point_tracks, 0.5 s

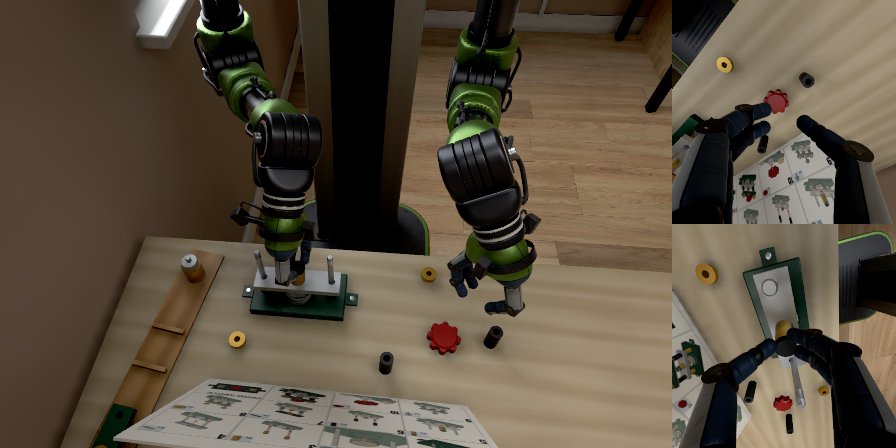R -69 69 793, 5 56 83, 23 -81 53, 14, tips 0 -16 145, 12 11 145, -12 18 147. L 216 108 717, 2 59 80, 63 62 -47, 28, tips 0 23 145, 12 -22 146, -12 -22 147. Base. Camera 1542, -2 -59 -80
0: (283.5, 224.6, 0.694)
1: (290.8, 273.6, 0.784)
2: (296.5, 256.1, 0.802)
3: (0.000, -0.016, 0.145)
4: (0.012, 0.011, 0.145)
5: (-0.012, 0.018, 0.147)
10: (499.4, 251.1, 0.621)
11: (491.1, 305.9, 0.706)
12: (466.8, 284.0, 0.728)
13: (0.000, 0.023, 0.145)
14: (0.012, -0.022, 0.146)
15: (-0.012, -0.022, 0.147)
base: (0.000, 0.000, 0.000)

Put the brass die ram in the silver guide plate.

0: (285.1, 232.8, 0.711)
1: (293.4, 276.3, 0.805)
2: (296.6, 266.1, 0.815)
3: (0.000, -0.002, 0.139)
4: (0.012, 0.003, 0.142)
5: (-0.012, 0.002, 0.141)
10: (499.4, 250.9, 0.621)
11: (491.2, 305.8, 0.706)
12: (466.8, 283.9, 0.728)
